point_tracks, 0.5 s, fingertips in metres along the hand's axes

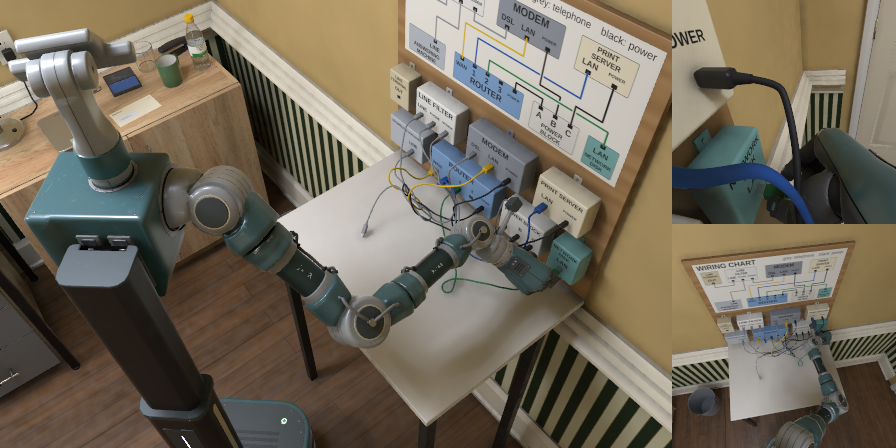R 476 111 1345, 67 20 71, 50 58 -64, 3, tips 16 33 124, 16 58 126, 7 45 63, -10 43 56, -22 42 51. Base. Camera 1248, -8 -64 -76
0: (526.2, 264.9, 1.260)
1: (546.8, 270.0, 1.353)
2: (554.3, 276.6, 1.338)
3 thumb: (0.016, 0.033, 0.124)
4 index: (0.016, 0.058, 0.126)
5 middle: (0.007, 0.045, 0.063)
6 ring: (-0.010, 0.043, 0.056)
7 little: (-0.022, 0.042, 0.051)
base: (0.000, 0.000, 0.000)

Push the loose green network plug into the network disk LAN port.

0: (525.7, 265.8, 1.264)
1: (548.6, 269.8, 1.354)
2: (555.1, 275.7, 1.341)
3 thumb: (0.018, 0.054, 0.116)
4 index: (0.020, 0.036, 0.116)
6 ring: (-0.011, 0.042, 0.056)
